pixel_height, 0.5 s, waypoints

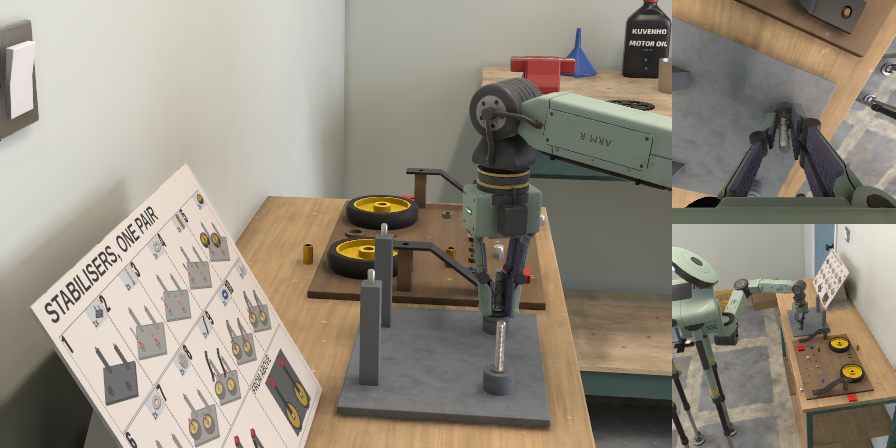R 206 497 1258, 0 100 0, 97 0 22, 18. Base. Camera 551, 0 30 95, 100 0 0

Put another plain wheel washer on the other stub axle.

R496298054500501501510
